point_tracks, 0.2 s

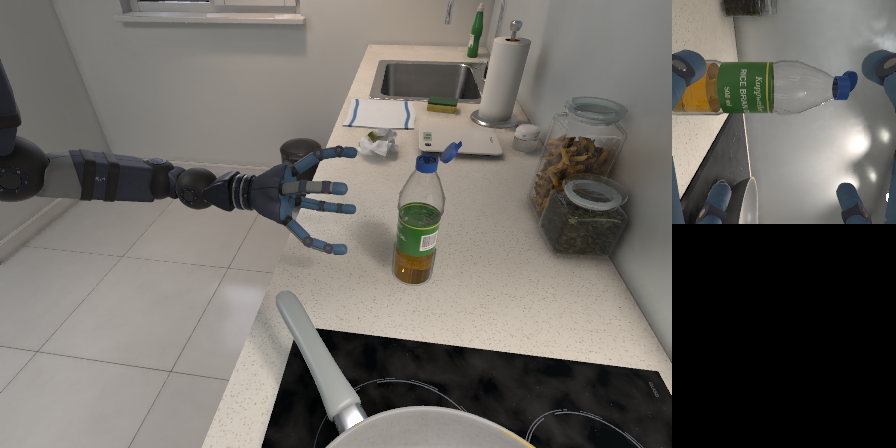R 13 -39 629, 99 9 -14, -13 -15 -98, 140, tips 0 -78 147, 78 0 146, 0 78 147, -79 0 146. Base. Camera 488, -1 -80 -60
0: (271.5, 193.4, 0.646)
1: (347.9, 208.2, 0.707)
2: (337.2, 187.4, 0.550)
3: (0.000, -0.078, 0.147)
4: (0.078, 0.000, 0.146)
5: (0.000, 0.078, 0.147)
6: (-0.079, 0.000, 0.146)
base: (0.000, 0.000, 0.000)

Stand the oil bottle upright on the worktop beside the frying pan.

done
